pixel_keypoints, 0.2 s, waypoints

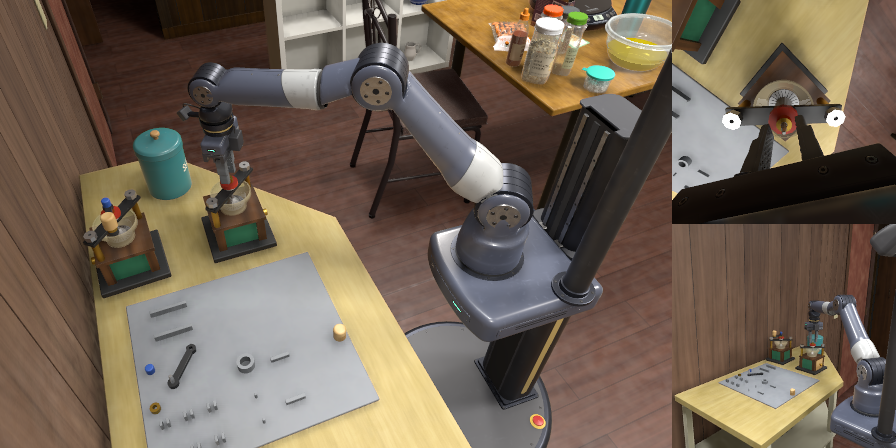R -245 -115 1207, 1 70 71, 15 -70 69, 30. Base. Camera 977, -1 -70 -71

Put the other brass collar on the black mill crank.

R378346468382427467390403472 B500500500
